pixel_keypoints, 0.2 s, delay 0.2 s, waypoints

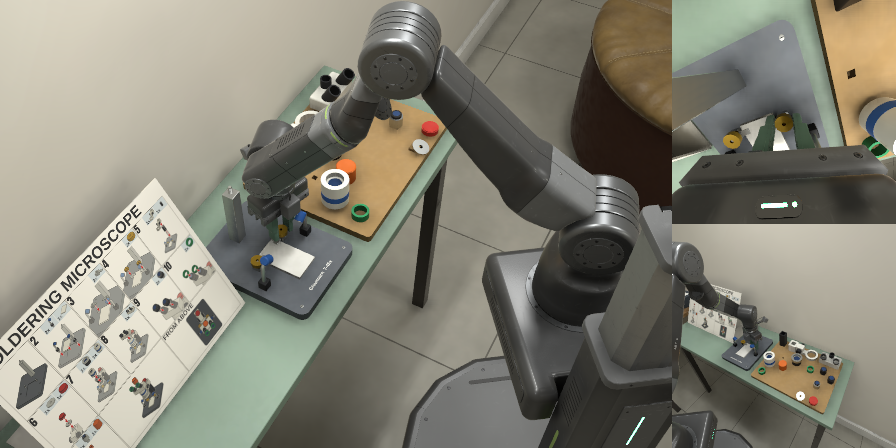R -106 10 1566, 0 64 77, 72 -54 44, 25. Base. Camera 1236, -1 -64 -77

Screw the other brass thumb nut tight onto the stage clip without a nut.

R441444500435520497454494502 B499500500
